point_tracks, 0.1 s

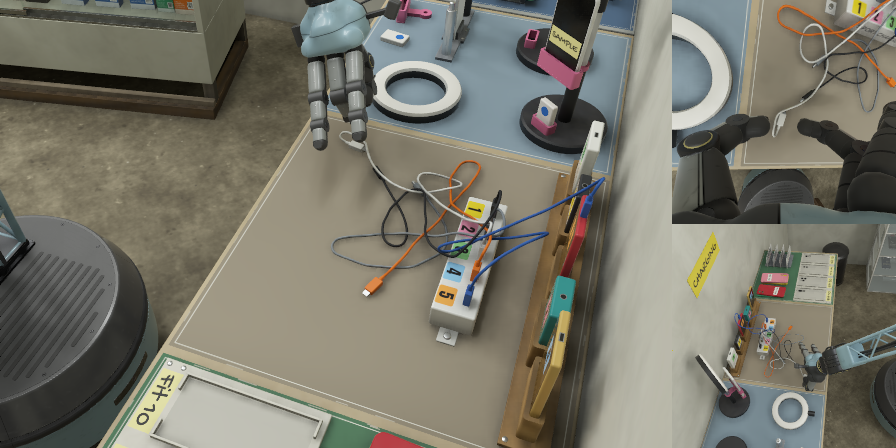R 41 -177 1054, 32 84 45, -26 53 -81, 33, tips 0 -29 157, 30 125 157, 0 27 160, -30 124 158. Camera 721, -1 -68 -73
0: (337.2, 35.4, 1.001)
1: (365.3, 102.8, 1.076)
2: (357.3, 116.3, 1.033)
3: (0.000, -0.029, 0.157)
4: (0.030, 0.125, 0.157)
5: (0.000, 0.027, 0.160)
6: (-0.030, 0.124, 0.158)

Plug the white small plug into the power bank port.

0: (334.8, 35.0, 1.004)
1: (362.3, 103.5, 1.075)
2: (359.4, 114.0, 1.035)
3: (0.000, -0.027, 0.157)
5: (0.000, 0.022, 0.160)
6: (-0.030, 0.125, 0.157)
